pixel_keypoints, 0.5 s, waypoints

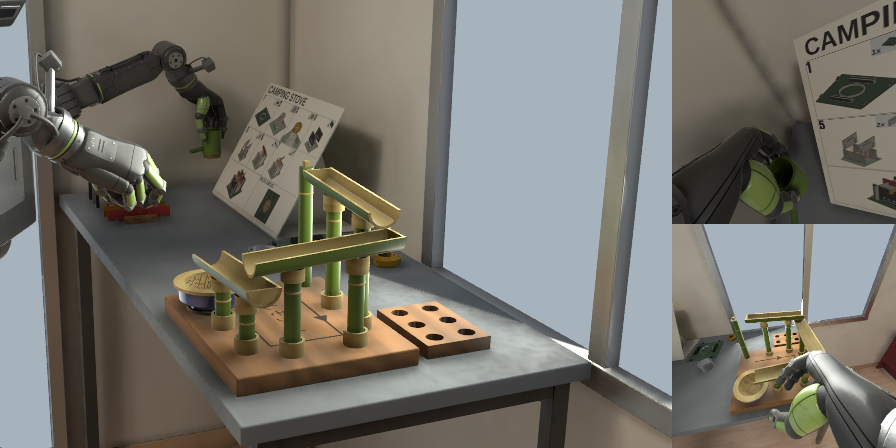R -286 -40 1369, -1 57 82, 100 3 -1, 34, tips 15 22 125, 24 71 126, 6 71 126, -10 40 66, -21 39 59. L -299 -218 2411, 10 98 18, -53 21 -82, 41, tips 15 -18 124, 21 -74 125, 3 -75 125, -13 -68 122, -27 -71 109. Base. Camera 582, 2 -96 -27

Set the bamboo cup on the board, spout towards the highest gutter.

R278372500t500500500i500500500m499500500r500500500l500500500 L358264485365341490367336488t500489498i500506499m500504499r500500500 B500500500
